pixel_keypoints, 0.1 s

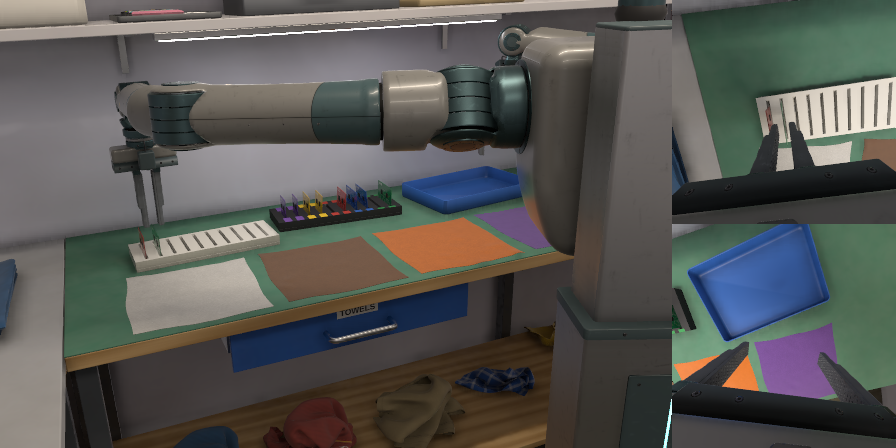R 430 -186 1562, 4 94 34, 100 -3 -5, 128. L -396 -9 1365, 4 94 34, 91 -17 38, 20. Base. Camera 534, -4 -94 -34

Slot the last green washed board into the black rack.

R674314500641388500701385500 L310413501 B500500500
